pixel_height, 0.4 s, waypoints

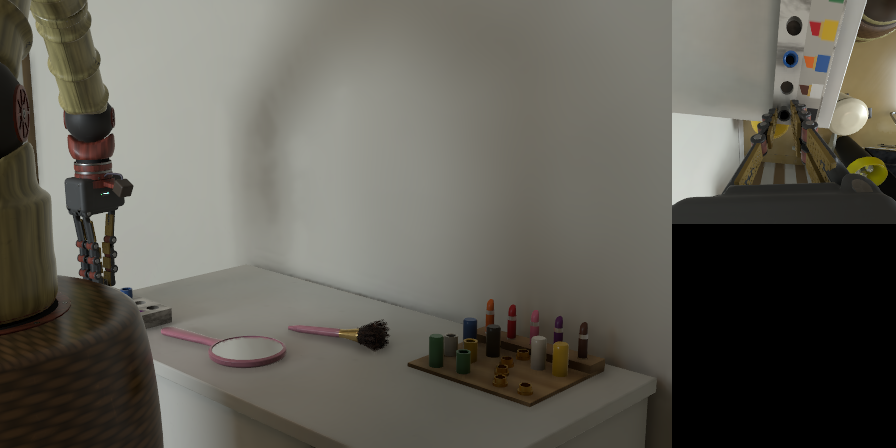R -416 428 1593, 1 100 0, -61 1 -80, 22. Base. Camera 477, 0 21 98, 100 1 0

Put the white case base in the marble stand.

R100270059500500500511 B500500500
